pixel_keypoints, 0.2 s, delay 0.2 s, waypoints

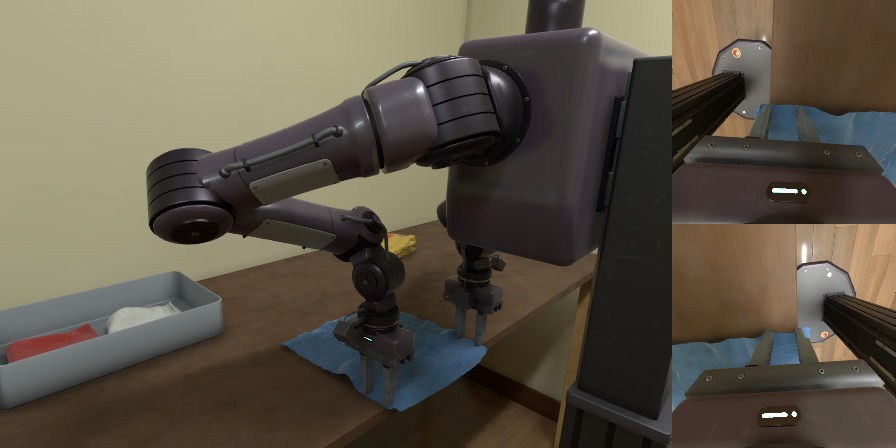R 284 239 934, -1 98 21, 69 16 -71, 32. L 71 283 743, 2 97 23, -69 -16 71, 34. Base. Camera 1271, 2 -97 -25

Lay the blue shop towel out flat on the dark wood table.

R628584512614657513638670509 L537649509522732514548756510 B500500500
